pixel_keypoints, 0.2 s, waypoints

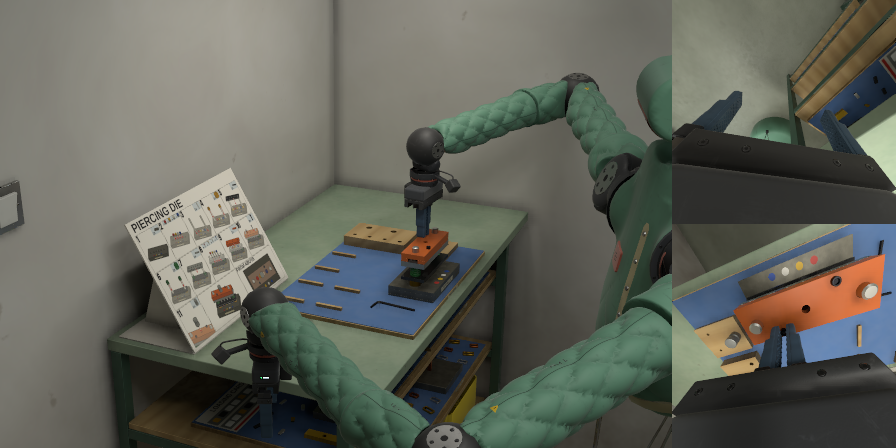R 206 17 2294, 0 93 35, -52 31 -80, 8. L -124 351 1792, 1 94 35, 0 -35 94, 110. Base. Camera 960, 0 -94 -35

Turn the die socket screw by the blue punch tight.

R588436500588506498584510501 L431694500435753500430809500
